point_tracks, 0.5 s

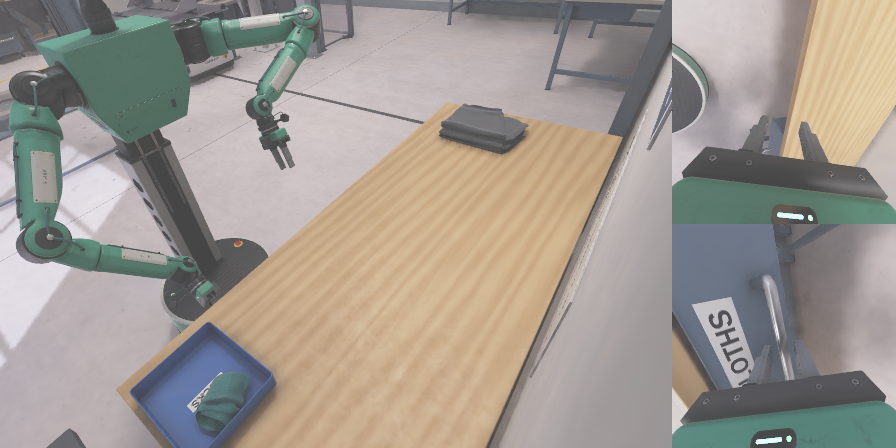R -352 298 1185, 70 71 -5, -36 40 84, 34. L -172 -206 1281, 39 86 34, 65 0 -76, 46. Base. Camera 1646, -10 -74 -67
0: (200.4, 288.6, 1.190)
1: (226.7, 313.8, 1.162)
2: (224.9, 317.0, 1.207)
10: (270.1, 131.6, 1.240)
11: (290.9, 162.8, 1.256)
12: (280.6, 165.0, 1.306)
base: (0.000, 0.000, 0.000)

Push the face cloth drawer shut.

0: (190.6, 277.8, 1.191)
1: (216.9, 302.1, 1.155)
2: (215.0, 306.9, 1.215)
10: (270.0, 131.2, 1.241)
11: (291.6, 162.2, 1.252)
12: (279.7, 164.8, 1.310)
